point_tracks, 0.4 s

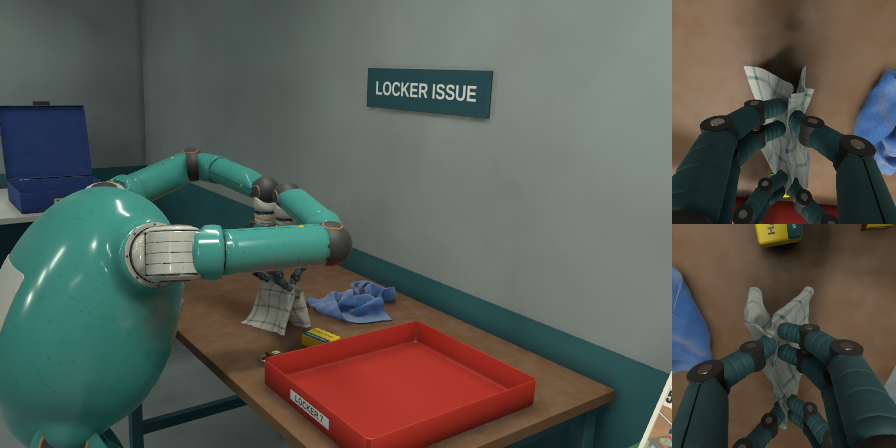R -125 156 1700, -2 97 24, -75 15 -64, 0, tips 0 -14 144, 12 3 145, -12 1 146. L -187 138 1767, -2 97 24, 76 -14 64, 0, tips 0 11 144, 12 -6 145, -12 -5 145. Base. Camera 1472, 3 -97 -23
0: (286.6, 238.8, 1.671)
1: (289.7, 282.8, 1.706)
2: (283.5, 284.4, 1.693)
3: (0.000, -0.014, 0.144)
4: (0.012, 0.003, 0.145)
5: (-0.012, 0.001, 0.146)
10: (265.1, 231.2, 1.738)
11: (268.3, 273.7, 1.773)
12: (262.1, 275.2, 1.761)
13: (0.000, 0.011, 0.144)
14: (0.012, -0.006, 0.145)
15: (-0.012, -0.005, 0.145)
base: (0.000, 0.000, 0.000)

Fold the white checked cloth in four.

0: (303.1, 220.4, 1.690)
1: (308.8, 263.4, 1.729)
2: (302.8, 265.4, 1.717)
3: (0.000, 0.014, 0.127)
4: (0.012, -0.019, 0.132)
5: (-0.012, -0.021, 0.132)
10: (281.3, 214.0, 1.756)
11: (286.7, 255.5, 1.796)
12: (280.8, 257.3, 1.784)
13: (0.000, -0.018, 0.127)
14: (0.012, 0.016, 0.133)
15: (-0.012, 0.015, 0.133)
